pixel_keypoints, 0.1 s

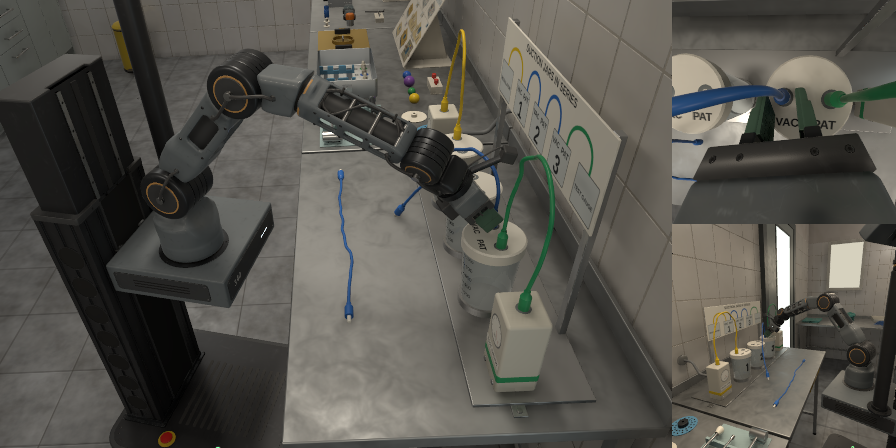R 277 -15 985, 67 51 53, 20 57 -80, 28. Base. Camera 795, -5 -79 -61

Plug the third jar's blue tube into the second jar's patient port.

R610432499638473504653501493 B500500500
